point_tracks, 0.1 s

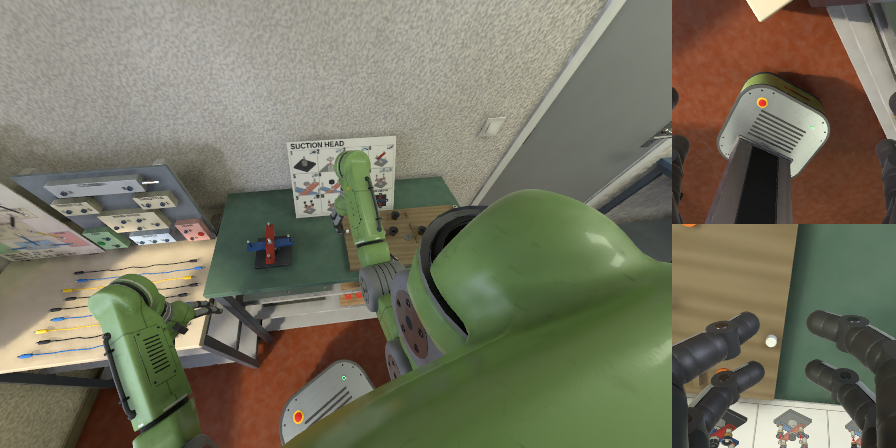R 41 5 783, 0 62 78, -96 20 -17, 29, tips 19 -23 147, 18 22 147, -18 22 147, -18 -22 147. L -387 296 610, 0 62 78, 44 -70 56, 126, tips 18 74 147, 18 -74 147, -18 -74 147, -18 74 147. Base. Head -35 52. Camera 733, 0 -62 -79
0: (348.6, 200.5, 0.688)
1: (353.5, 223.1, 0.787)
2: (340.1, 225.9, 0.778)
3: (0.019, -0.023, 0.147)
4: (0.018, 0.022, 0.147)
5: (-0.018, 0.022, 0.147)
6: (-0.018, -0.022, 0.147)
10: (166.9, 319.3, 0.516)
11: (212.9, 307.3, 0.651)
12: (169.9, 359.7, 0.570)
13: (0.018, 0.074, 0.147)
14: (0.018, -0.074, 0.147)
15: (-0.018, -0.074, 0.147)
16: (-0.018, 0.074, 0.147)
base: (0.000, 0.000, 0.000)
head: (-0.610, 0.901)

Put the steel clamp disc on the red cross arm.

0: (365.6, 199.9, 0.701)
1: (368.6, 222.1, 0.799)
2: (355.6, 225.1, 0.791)
